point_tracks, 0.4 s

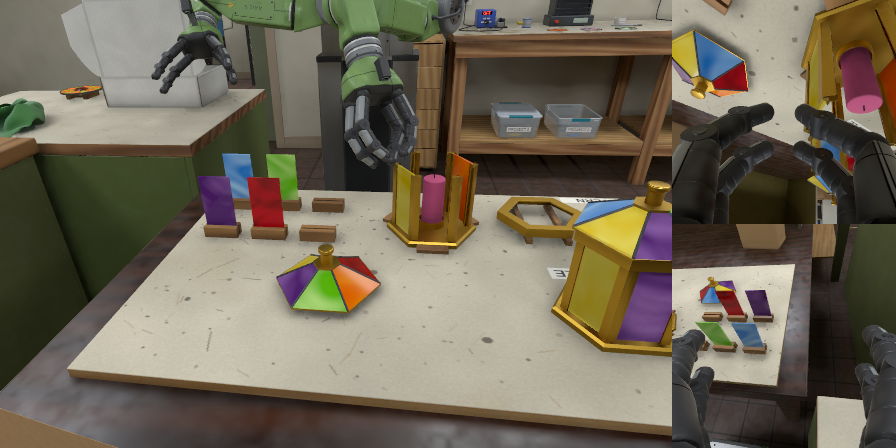R -288 -302 907, 6 85 -52, -99 11 7, 126, tips 18 -74 147, 18 74 147, -18 74 147, -18 -74 147. L 79 -108 683, 22 97 -9, 89 -16 43, 16, tips 18 16 146, 18 -16 147, -18 -16 147, -18 16 147. Base. Camera 395, -4 -88 -48
0: (200.5, 38.5, 0.969)
1: (229.3, 71.0, 0.902)
2: (160.1, 80.2, 0.912)
3: (0.018, -0.074, 0.147)
4: (0.018, 0.074, 0.147)
5: (-0.018, 0.074, 0.147)
6: (-0.018, -0.074, 0.147)
10: (368.9, 80.2, 0.694)
11: (396.2, 152.3, 0.691)
12: (376.5, 154.4, 0.675)
13: (0.018, 0.016, 0.146)
14: (0.018, -0.016, 0.147)
15: (-0.018, -0.016, 0.147)
16: (-0.018, 0.016, 0.147)
base: (0.000, 0.000, 0.000)

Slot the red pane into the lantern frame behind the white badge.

0: (200.4, 38.7, 0.969)
1: (229.1, 71.2, 0.901)
2: (159.9, 80.4, 0.911)
10: (353.2, 76.2, 0.668)
11: (362.3, 155.9, 0.704)
12: (344.9, 157.1, 0.679)
13: (0.018, 0.017, 0.146)
14: (0.018, -0.017, 0.147)
15: (-0.018, -0.016, 0.146)
16: (-0.018, 0.017, 0.147)
